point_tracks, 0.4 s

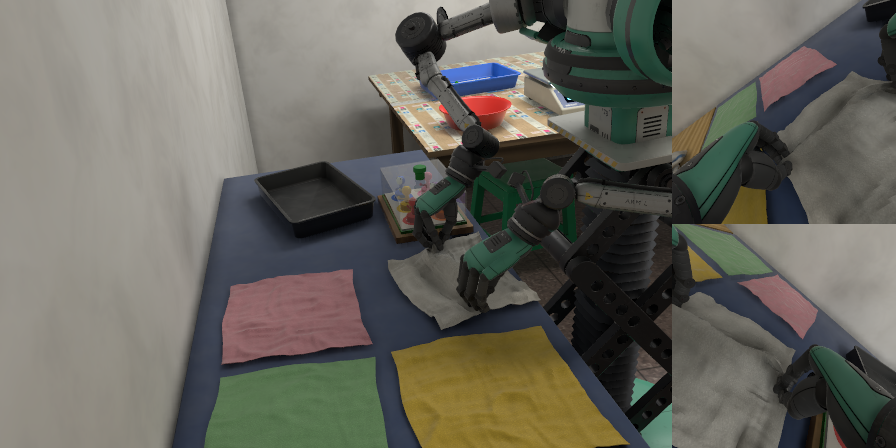R 209 42 1164, 11 92 38, -97 19 -18, 0, tips 11 43 121, 21 45 124, 5 56 124, -12 47 122, -27 49 110. L 250 124 977, 7 85 51, 98 -15 10, 0, tips 16 -46 122, 20 -61 124, 4 -57 125, -12 -55 121, -27 -57 109. Base. Camera 608, -11 -89 -44
0: (434.7, 188.3, 1.118)
1: (441.6, 242.6, 1.166)
2: (432.4, 244.5, 1.162)
3: (0.011, 0.043, 0.121)
4: (0.021, 0.045, 0.124)
5: (0.005, 0.056, 0.124)
6: (-0.012, 0.047, 0.122)
7: (-0.027, 0.049, 0.110)
10: (485.0, 236.5, 0.916)
11: (486.2, 294.4, 0.978)
12: (475.0, 296.3, 0.976)
13: (0.016, -0.046, 0.122)
14: (0.020, -0.061, 0.124)
15: (0.004, -0.057, 0.125)
16: (-0.012, -0.055, 0.121)
17: (-0.027, -0.057, 0.109)
base: (0.000, 0.000, 0.000)

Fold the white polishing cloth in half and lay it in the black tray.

0: (434.8, 184.3, 1.115)
1: (441.7, 238.9, 1.162)
2: (432.5, 240.8, 1.159)
3: (0.016, 0.044, 0.121)
4: (0.020, 0.041, 0.122)
5: (0.004, 0.055, 0.124)
6: (-0.013, 0.047, 0.122)
7: (-0.027, 0.050, 0.109)
10: (485.0, 231.9, 0.912)
11: (486.1, 290.3, 0.975)
12: (474.9, 292.2, 0.973)
13: (0.016, -0.048, 0.121)
14: (0.020, -0.058, 0.124)
15: (0.004, -0.056, 0.124)
